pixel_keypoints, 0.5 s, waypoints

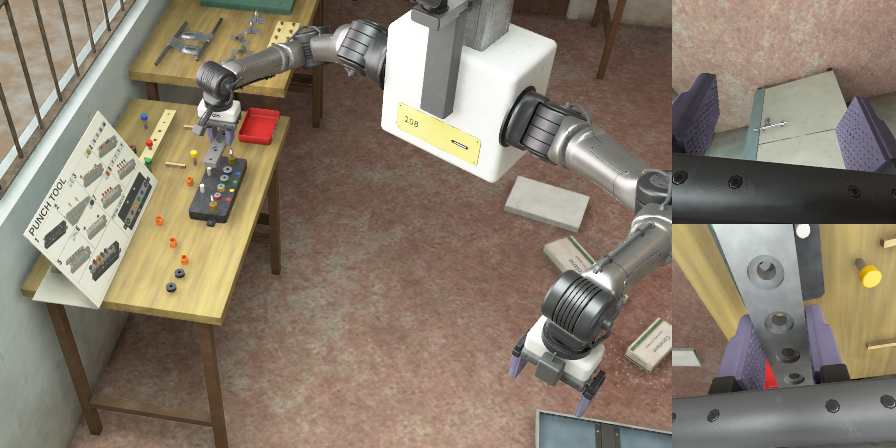R -289 -221 2096, -2 71 70, -98 -16 13, 33. L 311 230 1194, -2 72 70, 78 45 -44, 94. Base. Camera 1428, 2 -72 -70

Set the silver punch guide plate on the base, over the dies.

R381346476389405478381403475 L731659501749768501679706501 B500500500
